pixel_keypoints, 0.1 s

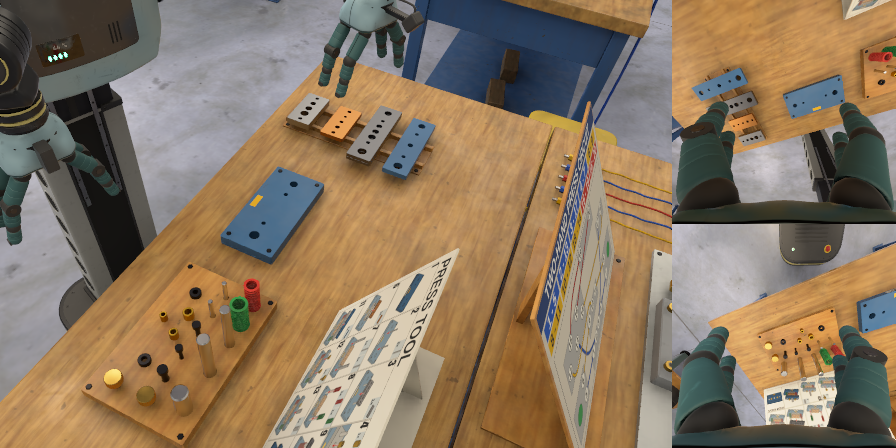R -362 -29 707, -7 66 75, 72 -49 50, 112, tips 19 -66 131, 19 66 131, -19 66 131, -19 -66 131. L 42 -246 859, -7 66 75, -72 49 -50, 112, tips 19 66 131, 19 -66 131, -19 -66 131, -19 66 131. Camera 803, 7 -66 -74

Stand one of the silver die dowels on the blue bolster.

R224352514204499510295424514 L543145533507273528558229531
